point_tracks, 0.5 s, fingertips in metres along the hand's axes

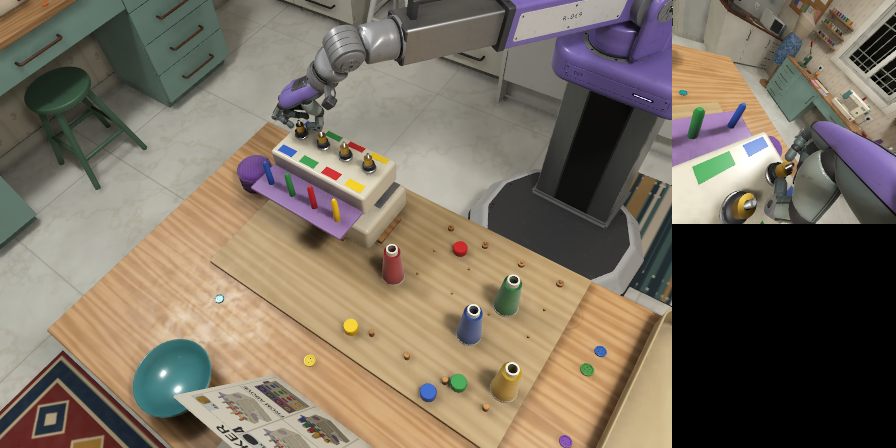R -74 -205 1157, 11 57 82, -97 -11 21, 10, tips 17 27 104, 18 68 105, 7 35 85, -8 31 75, -18 31 68. Base. Camera 1037, -11 -57 -81
0: (290.6, 84.4, 1.059)
1: (307.0, 128.3, 1.154)
2: (293.8, 127.3, 1.160)
3 thumb: (0.017, 0.027, 0.104)
4 index: (0.018, 0.068, 0.105)
5 middle: (0.007, 0.035, 0.085)
6 ring: (-0.008, 0.031, 0.075)
7 little: (-0.018, 0.031, 0.068)
base: (0.000, 0.000, 0.000)

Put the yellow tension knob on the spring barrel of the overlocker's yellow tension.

0: (287.4, 70.8, 1.032)
1: (304.6, 116.9, 1.127)
2: (290.9, 115.9, 1.133)
4 index: (0.017, 0.068, 0.105)
5 middle: (0.006, 0.036, 0.087)
6 ring: (-0.008, 0.032, 0.077)
7 little: (-0.018, 0.032, 0.070)
